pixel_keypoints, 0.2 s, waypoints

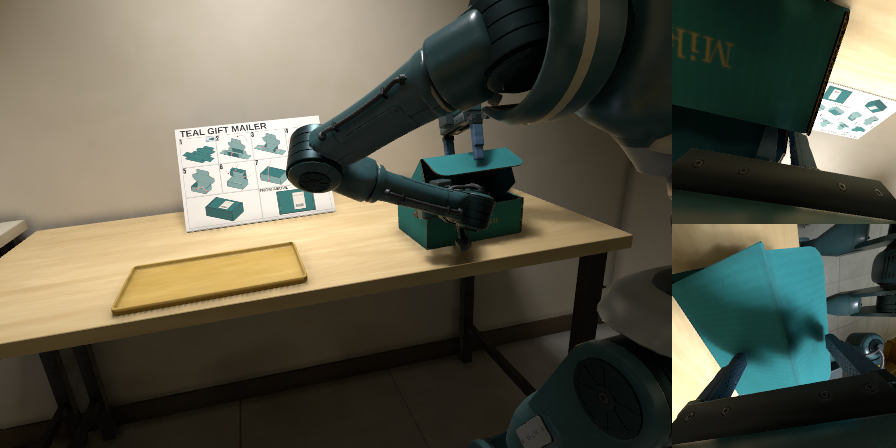R 286 -141 954, 8 99 -6, 20 -8 -98, 110. L 190 -60 951, -25 -17 95, -96 18 -22, 16. Base. Camera 380, -8 -94 -33

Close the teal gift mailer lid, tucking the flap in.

R621327501613414501642395501 L618465472579457475600452478 B500500500
